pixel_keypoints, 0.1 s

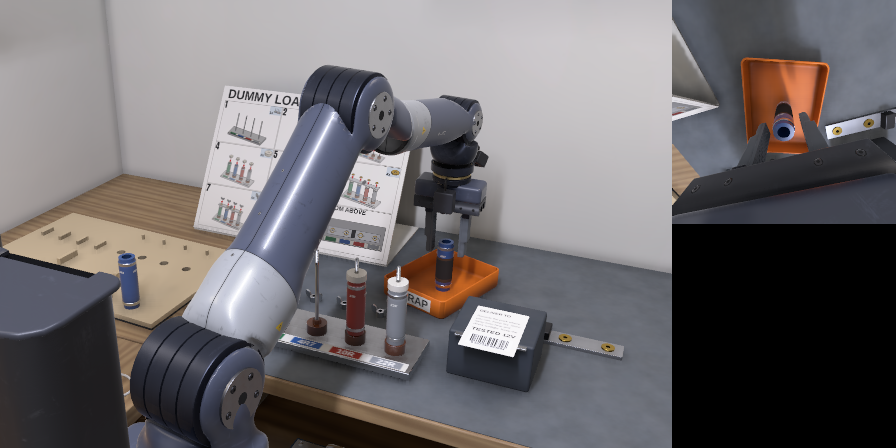R 188 38 1316, -1 92 40, 92 17 -36, 44. Camera 652, 1 -91 -41

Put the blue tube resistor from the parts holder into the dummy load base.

R613428498590521498627531498
